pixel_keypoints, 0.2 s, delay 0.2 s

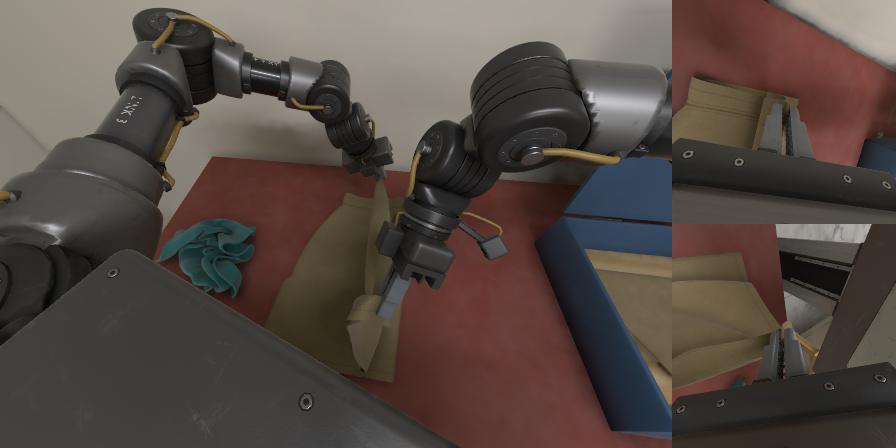R 68 114 362, -33 89 31, 0 33 -94, 4. L 117 -130 695, 45 31 84, 89 -15 -42, 7. Base. Head 28 52. Camera 576, 0 -62 -79

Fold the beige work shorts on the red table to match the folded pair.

R607520480562624481565638492 L549393490570429484557432492 B500500543 E500500
